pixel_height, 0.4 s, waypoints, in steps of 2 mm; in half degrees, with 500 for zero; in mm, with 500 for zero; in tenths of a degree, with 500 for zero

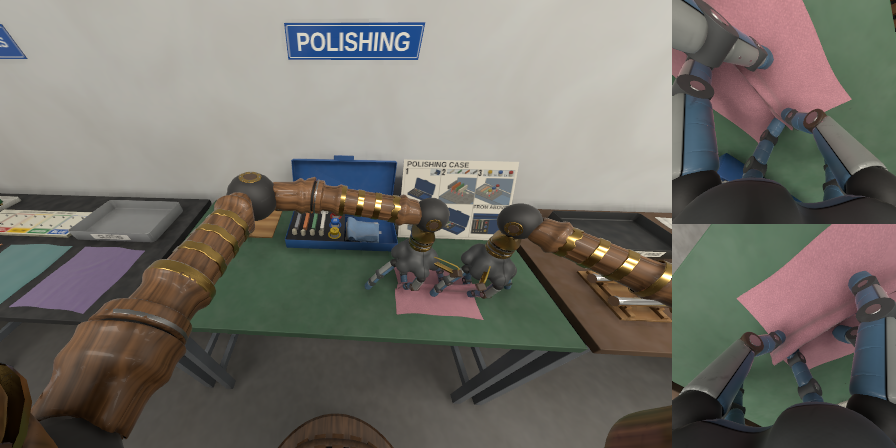R 418 619 391, 0 100 0, -10 0 99, 0, tips 0 -10 181, 116 0 177, 0 8 181, -123 0 174. L 223 620 415, 0 100 0, 10 0 -100, 0, tips 0 8 179, 121 0 176, 0 -12 179, -122 0 174. Base. Camera 1493, 0 66 75, 100 0 0

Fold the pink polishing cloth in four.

R474279458499500499500t500526484i500500499m499467476r503500501 L407272458500499500500t500477485i500500500m500531479r503500502 B500500500
